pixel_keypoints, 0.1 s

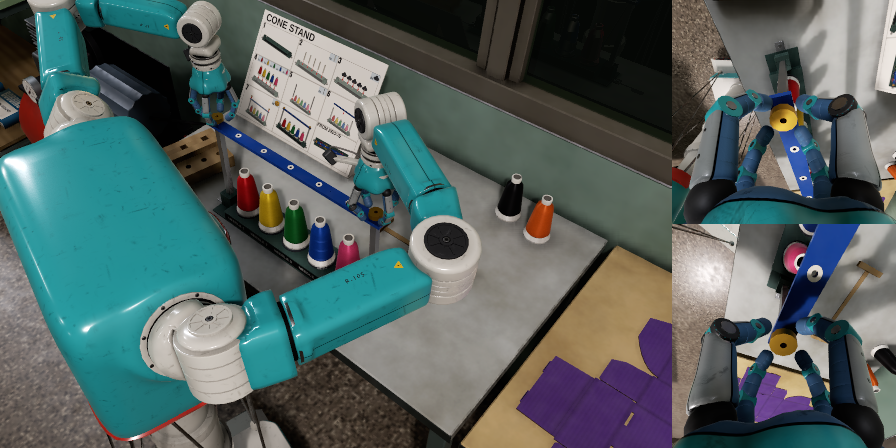R 72 -25 1187, 1 70 72, 90 -32 30, 37, tips 0 -25 123, 25 0 123, 0 26 123, -25 0 123. L -259 -237 1393, 2 69 72, 18 -72 68, 36, tips 0 25 123, 24 0 123, 0 -24 123, -25 0 123. Base. Camera 1116, -1 -69 -72

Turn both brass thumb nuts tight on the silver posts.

R541404499528493492547464507t500500500i500500500m500500499r500500500 L371264500378326498383345502t500499500i500500500m500500500r500500500 B500500500
